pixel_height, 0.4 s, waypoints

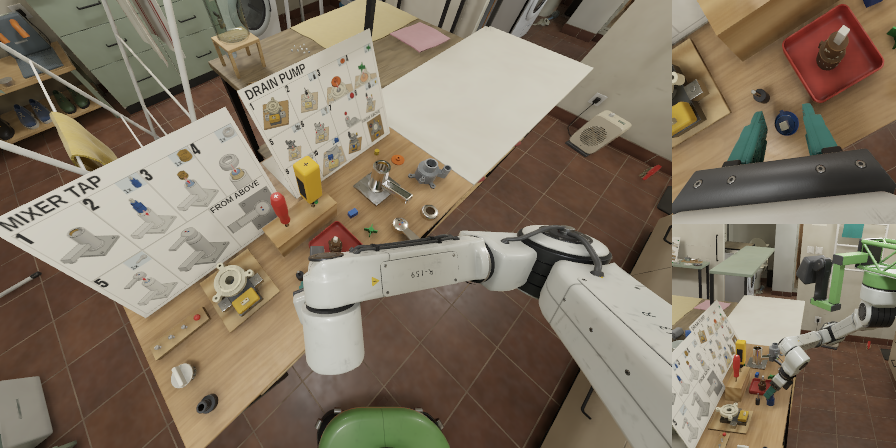R -43 514 110, -18 87 46, 93 0 36, 46. Base. Head 0 63. Camera 573, 0 89 45, 100 0 0

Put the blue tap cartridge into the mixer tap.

R316283056500500500460 B500500501 E500499
